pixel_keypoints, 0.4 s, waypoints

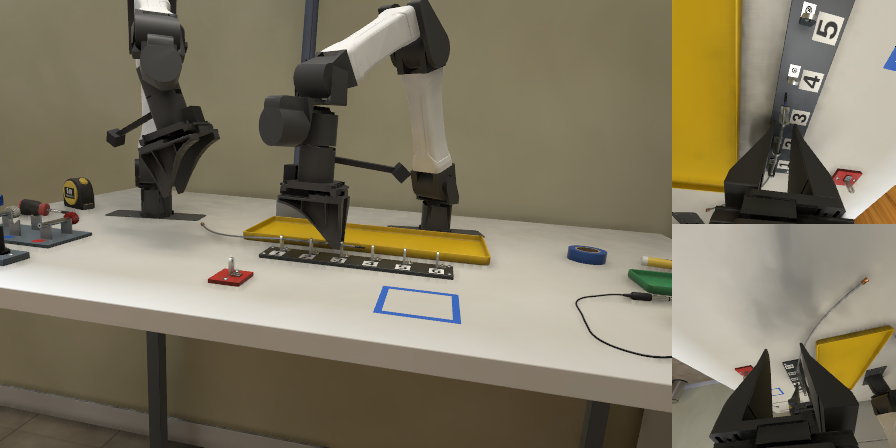R -277 -60 800, 29 95 12, 25 -20 95, 40. L 4 26 753, -8 98 19, -22 17 -96, 23. Camera 210, 5 -98 -20

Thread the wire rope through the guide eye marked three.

R312342500325449500346442500 L521410493513528494517518495
